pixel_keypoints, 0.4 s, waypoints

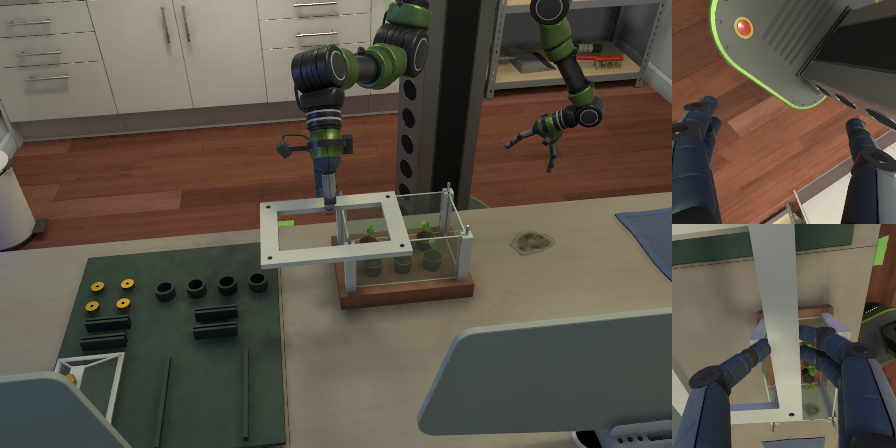R -14 -42 1120, 3 78 62, -11 -62 78, 24, tips 0 -20 144, 12 21 146, -12 21 146. L 618 -218 1954, -29 65 70, -87 -48 9, 126, tips 0 75 145, 12 -74 147, -12 -74 147. Base. Camera 1640, -3 -78 -63

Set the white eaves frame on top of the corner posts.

R556334573555424571553412560t500524488i500479492m500479492 L711354500671381500712413500 B500500500
